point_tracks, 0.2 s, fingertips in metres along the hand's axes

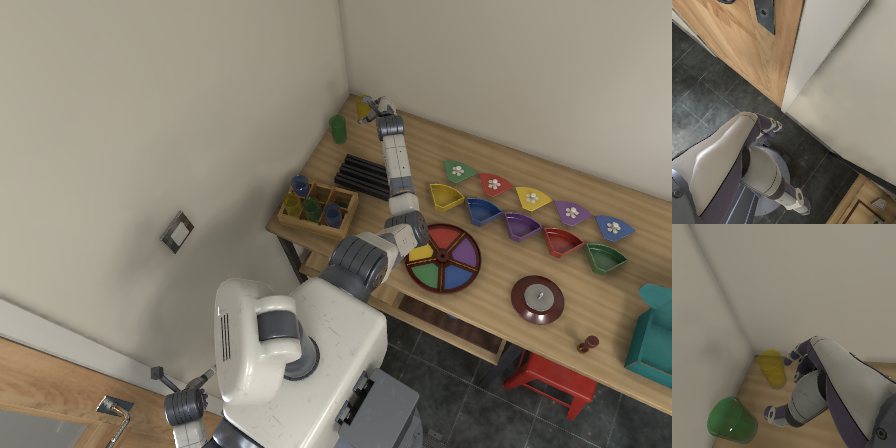R 104 -365 1632, -52 0 86, 55 -76 33, 44, tips 15 6 124, 15 88 126, 7 43 74, -10 41 66, -22 39 60. L -342 412 1336, 35 -28 89, 59 -67 -45, 96, tips 15 12 123, 21 -106 124, 4 -106 125, -13 -107 122, -28 -104 102. Base. Camera 1430, -10 -45 -89
0: (389.2, 103.9, 1.529)
1: (361.5, 118.2, 1.621)
2: (372.0, 104.6, 1.643)
3 thumb: (0.015, 0.006, 0.124)
4 index: (0.015, 0.088, 0.126)
5 middle: (0.007, 0.043, 0.074)
6 ring: (-0.010, 0.041, 0.066)
7 little: (-0.022, 0.039, 0.060)
10: (178.7, 404.3, 1.229)
11: (217.5, 365.1, 1.310)
12: (197.0, 388.4, 1.362)
13 thumb: (0.015, 0.012, 0.123)
14 index: (0.021, -0.106, 0.124)
15 middle: (0.004, -0.106, 0.125)
16 ring: (-0.013, -0.107, 0.122)
17 little: (-0.028, -0.104, 0.102)
base: (0.000, 0.000, 0.000)

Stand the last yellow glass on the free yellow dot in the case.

0: (391.1, 95.1, 1.544)
1: (364.7, 107.4, 1.641)
2: (376.7, 95.0, 1.660)
5 middle: (0.007, 0.044, 0.073)
7 little: (-0.021, 0.040, 0.059)
